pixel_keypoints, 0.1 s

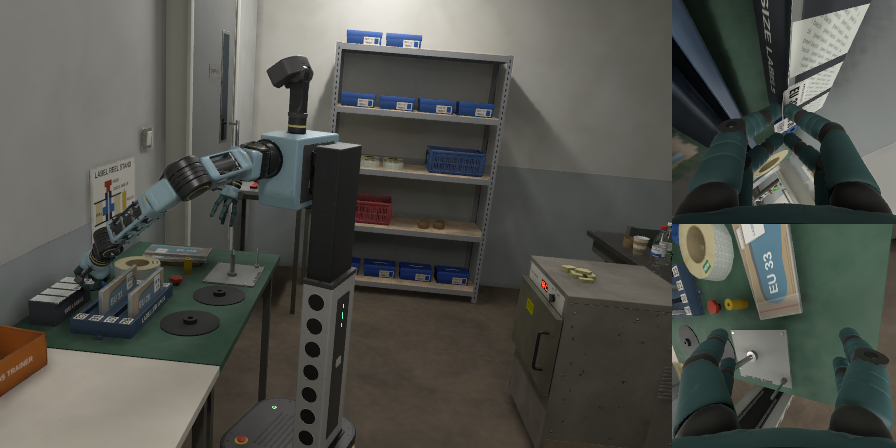R -444 -19 2167, -28 94 -18, 12 22 97, 112, tips 19 -66 131, 19 66 131, -19 66 131, -19 -66 131. L -729 166 1642, -53 53 66, -77 -63 -11, 0, tips 19 6 132, 19 -8 132, -19 -7 131, -19 7 132. Base. Camera 1533, 8 -97 -25

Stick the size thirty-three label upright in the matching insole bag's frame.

R396448500i500500500m500500500r500500500 L264550499t500488494i500516492m500513493r500486493 B500500500
